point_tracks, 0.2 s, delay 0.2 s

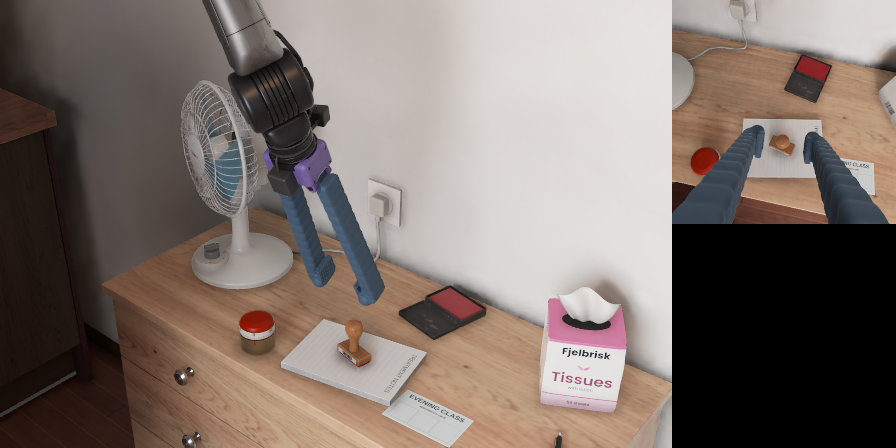R 15 88 1406, 24 63 74, 82 29 -50, 66. Camera 1748, 0 -87 -48
0: (326.0, 231.6, 1.317)
1: (322.6, 269.3, 1.428)
2: (366.3, 286.1, 1.385)

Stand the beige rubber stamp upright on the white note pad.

done
